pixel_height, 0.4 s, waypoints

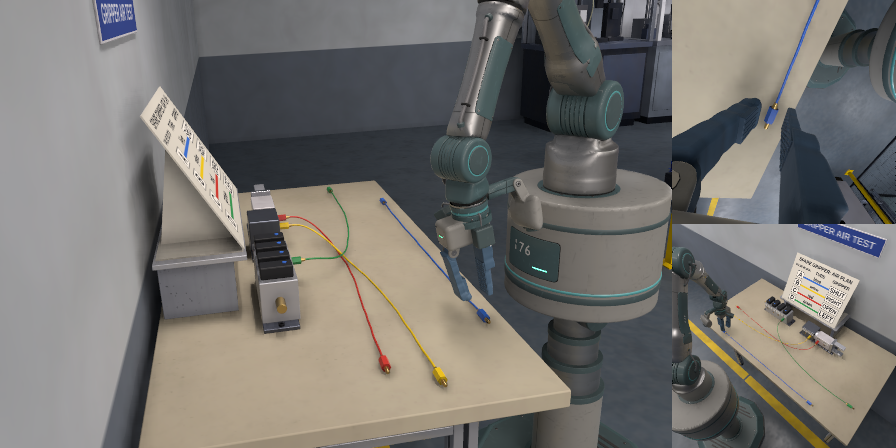R 243 499 1032, 19 98 6, 94 -20 29, 30. Base. Camera 554, -1 33 94, 100 4 0

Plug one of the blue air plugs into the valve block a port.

R484310010500513499490 B500500500
